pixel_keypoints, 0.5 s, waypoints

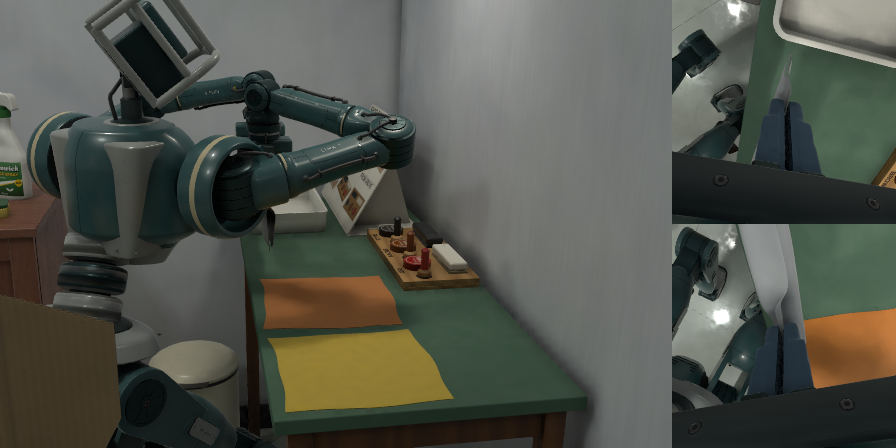R -147 -61 1631, 0 96 29, 98 -5 17, 2. L -176 -117 1820, -1 96 29, 98 -4 17, 2. Base. Camera 584, 1 -96 -29

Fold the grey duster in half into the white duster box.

R406370498404454499412453498 L404346499408422498402422499 B500500500
